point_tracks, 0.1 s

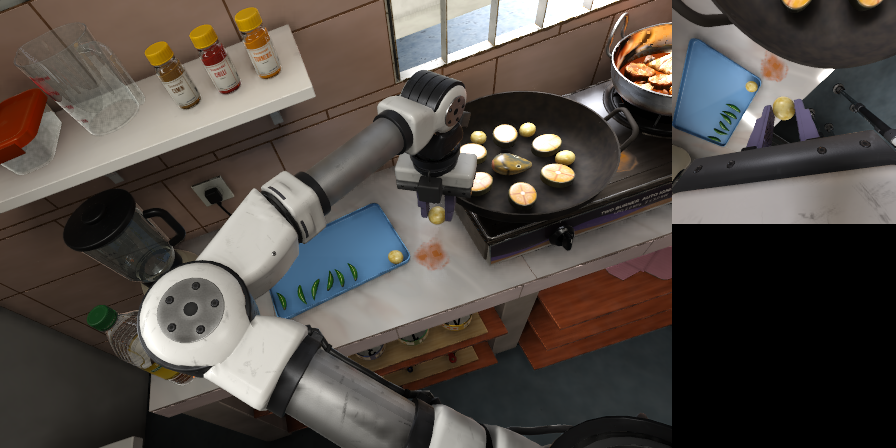R 173 -22 648, 24 58 78, 91 16 -39, 29. Base. Camera 1382, -24 -58 -78
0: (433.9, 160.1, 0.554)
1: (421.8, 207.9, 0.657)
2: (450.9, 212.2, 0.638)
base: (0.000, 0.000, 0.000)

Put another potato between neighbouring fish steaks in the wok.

0: (464.0, 136.8, 0.548)
1: (449.1, 187.8, 0.651)
2: (475.6, 193.0, 0.632)
